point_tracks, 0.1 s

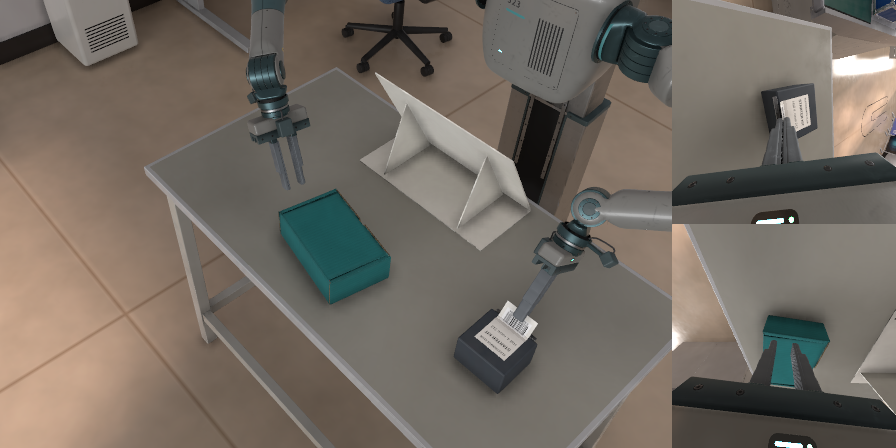R -99 -99 1626, 20 88 43, 87 -37 34, 27. L 377 182 1424, -43 83 35, -60 3 -80, 1. Base. Camera 1285, 1 -67 -75
0: (280.0, 131.8, 1.574)
1: (283.2, 183.8, 1.618)
2: (301.1, 176.8, 1.634)
10: (552.6, 264.7, 1.382)
11: (518.7, 313.4, 1.416)
12: (522.7, 312.1, 1.432)
base: (0.000, 0.000, 0.000)

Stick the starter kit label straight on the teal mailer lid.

0: (279.9, 131.9, 1.574)
1: (283.1, 183.9, 1.618)
2: (301.1, 176.9, 1.634)
10: (552.0, 263.0, 1.371)
11: (517.4, 312.2, 1.403)
12: (522.2, 310.7, 1.422)
